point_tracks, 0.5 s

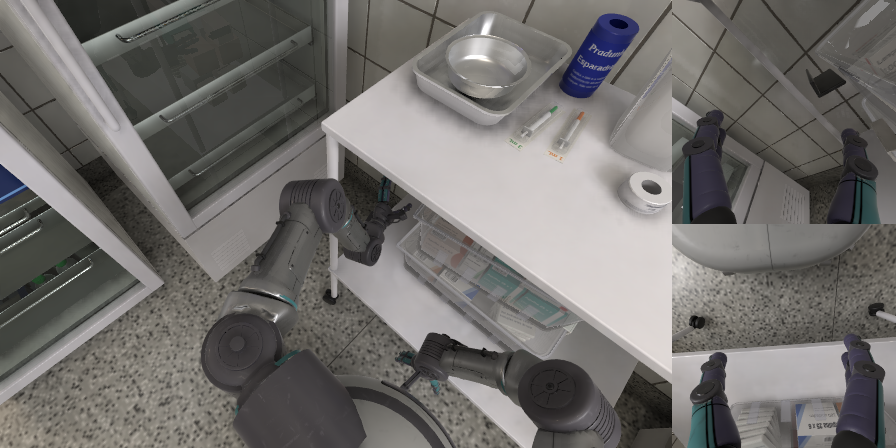R 174 318 777, 0 52 85, -71 -60 37, 83, tips 0 -50 96, 8 49 97, -8 49 97. L 143 -74 832, 51 -73 45, 55 68 48, 83, tips 0 50 96, 8 -49 97, -8 -49 97. Camera 1277, 0 -52 -85
0: (429.2, 361.4, 0.674)
1: (436.5, 391.0, 0.758)
2: (398.1, 354.7, 0.796)
3: (0.000, -0.050, 0.096)
4: (0.008, 0.049, 0.097)
5: (-0.008, 0.049, 0.097)
10: (373.3, 229.4, 0.778)
11: (408.2, 206.3, 0.857)
12: (386.8, 173.6, 0.807)
13: (0.000, 0.050, 0.096)
14: (0.008, -0.049, 0.097)
15: (-0.008, -0.049, 0.097)

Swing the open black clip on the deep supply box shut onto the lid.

0: (429.2, 361.4, 0.674)
1: (436.5, 391.0, 0.758)
2: (398.0, 354.7, 0.796)
10: (388.6, 210.5, 0.802)
11: (421.1, 189.8, 0.880)
12: (401.1, 157.0, 0.831)
